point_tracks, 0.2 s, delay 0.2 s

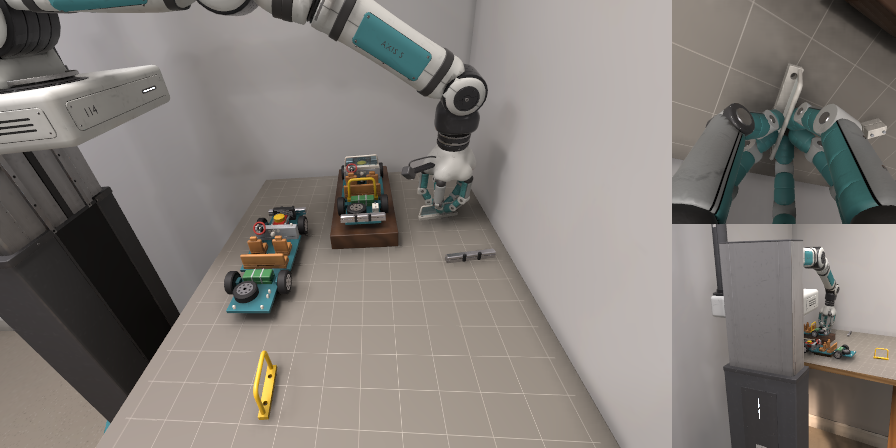R 241 -45 705, 10 73 67, 50 -62 60, 11, tips 0 -13 146, 13 -4 146, 7 10 146, -8 12 146, -13 -4 146. Base. Camera 406, -11 -83 -55
0: (449.1, 156.5, 0.625)
1: (439.2, 207.0, 0.696)
2: (443.2, 199.1, 0.715)
3: (0.000, -0.013, 0.146)
4: (0.013, -0.004, 0.146)
5: (0.007, 0.010, 0.146)
6: (-0.008, 0.012, 0.146)
7: (-0.013, -0.004, 0.146)
base: (0.000, 0.000, 0.000)

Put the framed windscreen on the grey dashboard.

0: (447.7, 143.0, 0.608)
1: (438.4, 194.7, 0.683)
2: (441.1, 189.7, 0.695)
3: (0.000, -0.010, 0.145)
4: (0.010, -0.003, 0.145)
5: (0.004, 0.006, 0.144)
6: (-0.006, 0.008, 0.145)
7: (-0.009, -0.003, 0.144)
